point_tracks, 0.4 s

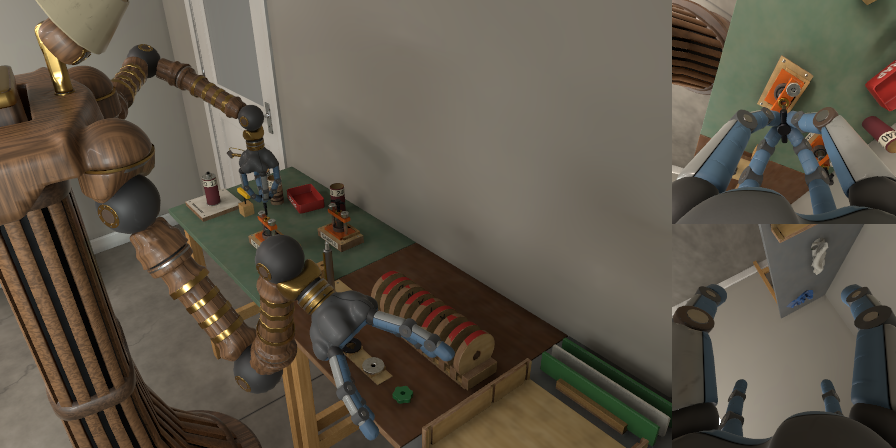R 105 255 931, 70 70 -15, 49 -62 -61, 195, tips 0 -110 179, 109 0 179, 0 109 179, -109 0 179. L -249 -96 2019, 8 86 50, -33 -45 83, 14, tips 0 17 179, 16 -1 180, 0 -17 178, -17 1 179. Base. Camera 1131, -7 -86 -51
0: (347.7, 329.0, 0.949)
1: (365.7, 412.7, 0.997)
2: (441.6, 350.7, 0.865)
3: (0.000, -0.110, 0.179)
4: (0.109, 0.000, 0.179)
5: (0.000, 0.109, 0.179)
6: (-0.109, 0.000, 0.179)
10: (257.5, 163.1, 1.959)
11: (261.4, 193.0, 2.033)
12: (263.7, 197.0, 2.005)
13: (0.000, 0.017, 0.179)
14: (0.016, -0.001, 0.180)
15: (0.000, -0.017, 0.178)
16: (-0.017, 0.001, 0.179)
base: (0.000, 0.000, 0.000)

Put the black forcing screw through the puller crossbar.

0: (348.0, 329.5, 0.949)
1: (366.1, 413.2, 0.996)
2: (442.0, 351.2, 0.864)
10: (257.8, 164.1, 1.960)
11: (262.1, 194.8, 2.028)
12: (263.5, 197.2, 2.012)
13: (0.000, 0.002, 0.170)
14: (-0.008, 0.002, 0.165)
15: (0.000, 0.003, 0.166)
16: (0.006, -0.001, 0.165)
